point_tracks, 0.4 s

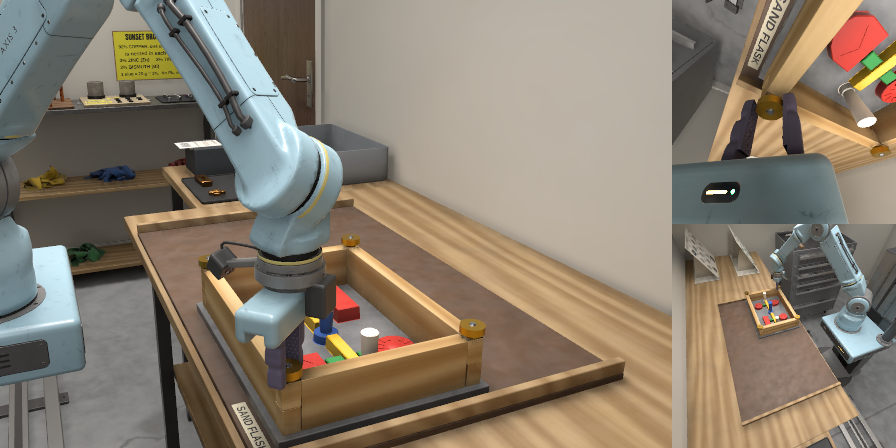R -45 138 680, 0 94 33, 36 -30 88, 30. Base. Camera 445, 1 -95 -32
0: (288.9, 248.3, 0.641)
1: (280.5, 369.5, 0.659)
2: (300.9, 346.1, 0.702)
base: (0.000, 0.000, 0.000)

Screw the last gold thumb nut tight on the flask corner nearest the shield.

0: (297.3, 249.8, 0.636)
1: (290.2, 362.9, 0.669)
2: (306.6, 356.8, 0.681)
base: (0.000, 0.000, -0.001)
